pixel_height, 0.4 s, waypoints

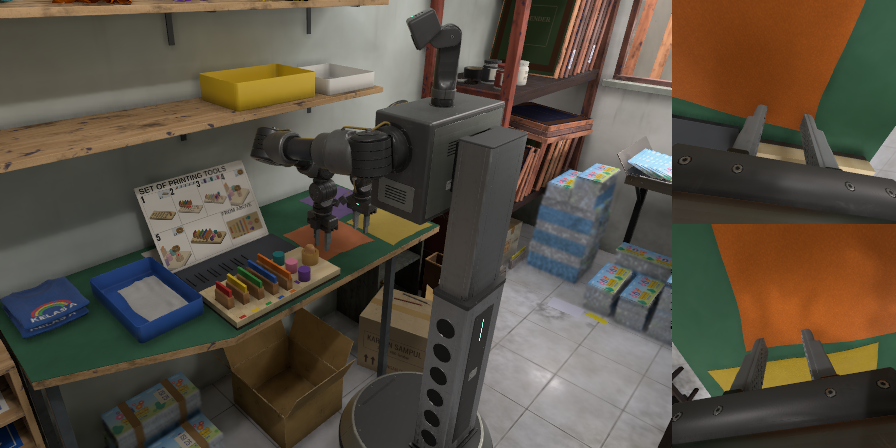R 111 856 1649, 0 100 0, -70 1 71, 40. L -32 857 1514, 0 100 -1, 70 0 -71, 40. Base. Camera 895, 1 46 89, 100 -2 0

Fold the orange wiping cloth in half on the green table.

R350221037500504501500 L308236036500504500500
